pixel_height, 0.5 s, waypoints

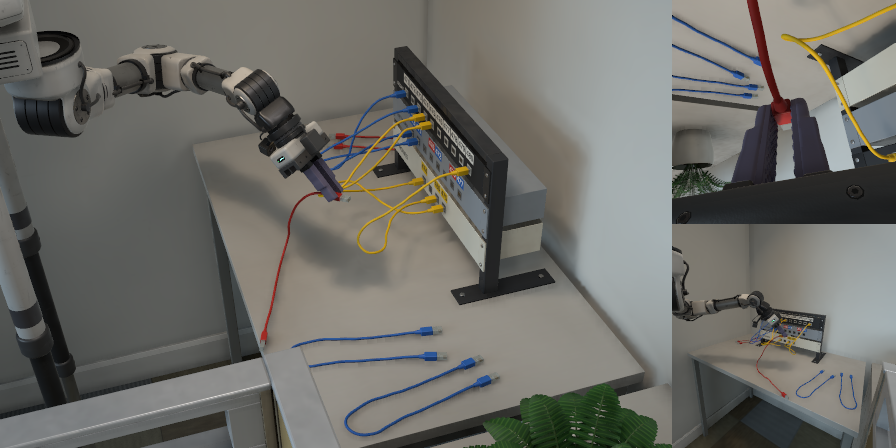R -42 896 1353, 57 76 -31, 47 1 88, 12. Base. Camera 1111, -2 58 81, 100 4 0

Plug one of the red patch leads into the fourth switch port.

R365157216502442503488
